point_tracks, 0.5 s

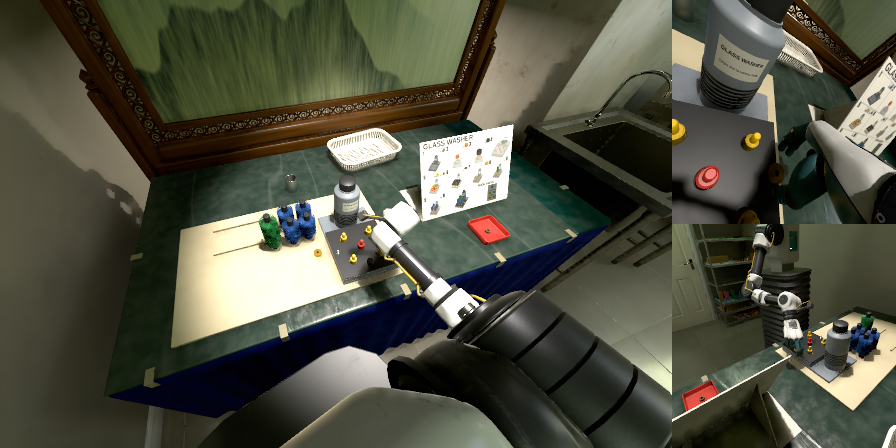R 172 33 858, 0 65 76, 16 -75 64, 47, tips 14 15 124, 24 77 125, 7 77 125, -10 40 66, -21 40 59. Base. Head -31 49. Camera 745, 0 -65 -76
0: (390.5, 208.4, 0.766)
1: (384.2, 240.1, 0.836)
2: (384.8, 225.1, 0.879)
3: (0.014, 0.015, 0.124)
4: (0.024, 0.077, 0.125)
5: (0.007, 0.077, 0.125)
6: (-0.010, 0.040, 0.066)
7: (-0.021, 0.040, 0.059)
base: (0.000, 0.000, 0.000)
head: (-0.550, 0.851)

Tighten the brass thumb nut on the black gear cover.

0: (386.7, 201.1, 0.788)
1: (380.9, 231.8, 0.860)
2: (381.6, 218.9, 0.899)
3: (0.016, 0.022, 0.124)
5: (0.007, 0.077, 0.126)
7: (-0.021, 0.039, 0.060)
head: (-0.548, 0.850)
